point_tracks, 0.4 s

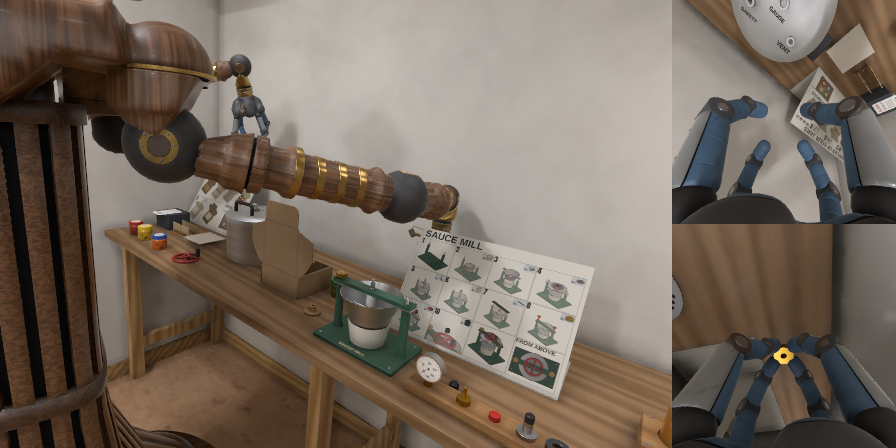R 312 193 1212, -7 97 25, 99 9 -7, 22, tips 0 -20 179, 20 0 178, 0 22 179, -22 0 178. L -334 -340 1528, 6 84 54, -66 44 -61, 69, tips 0 45 179, 45 0 179, 0 -44 179, -44 0 178. Base. Camera 1304, 8 -97 -25
0: (437.2, 247.7, 1.182)
1: (425.3, 282.4, 1.214)
2: (438.5, 283.7, 1.210)
3: (0.000, -0.020, 0.179)
4: (0.020, 0.000, 0.178)
5: (0.000, 0.022, 0.179)
6: (-0.022, 0.000, 0.178)
10: (247.4, 109.8, 1.464)
11: (243.9, 142.7, 1.501)
12: (261.4, 136.1, 1.556)
13: (0.000, 0.045, 0.179)
14: (0.045, 0.000, 0.179)
15: (0.000, -0.044, 0.179)
16: (-0.044, 0.000, 0.178)
base: (0.000, 0.000, 0.000)

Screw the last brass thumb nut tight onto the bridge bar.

0: (436.7, 219.5, 1.155)
1: (427.4, 256.5, 1.181)
2: (434.9, 256.2, 1.189)
3: (0.000, -0.008, 0.172)
4: (0.003, 0.000, 0.169)
5: (0.000, 0.004, 0.169)
6: (-0.005, 0.000, 0.169)
10: (247.2, 109.7, 1.464)
11: (243.8, 142.7, 1.501)
12: (261.3, 136.1, 1.555)
13: (0.000, 0.044, 0.179)
14: (0.045, 0.000, 0.178)
15: (0.000, -0.045, 0.178)
16: (-0.044, 0.000, 0.179)
